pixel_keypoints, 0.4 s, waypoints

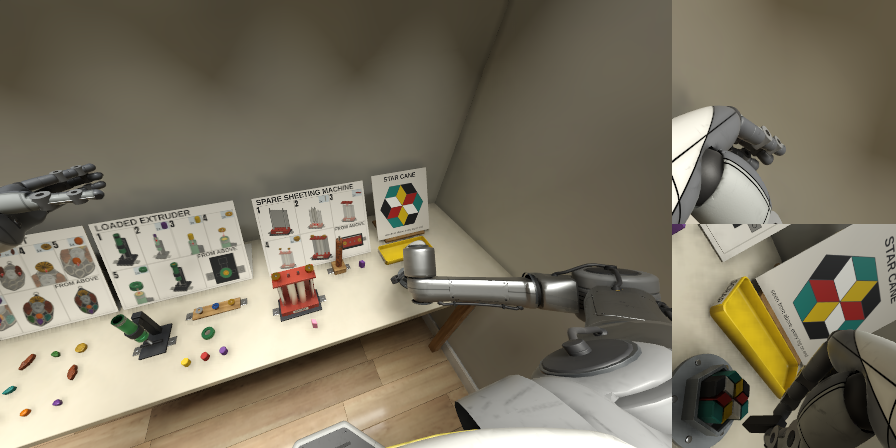R 301 145 775, 56 57 59, -11 -66 74, 1, tips 17 39 134, 17 64 135, 7 48 68, -11 46 60. L -440 -76 400, 72 -46 52, 69 39 -61, 104, tips 9 10 133, 25 -112 135, 7 -113 135, -11 -113 131. Base. Camera 729, 0 -74 -67

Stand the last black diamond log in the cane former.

R573536505586564509584560499t501511496i502488496m500500500r500499501 L154477500255451500254422500 B500500500
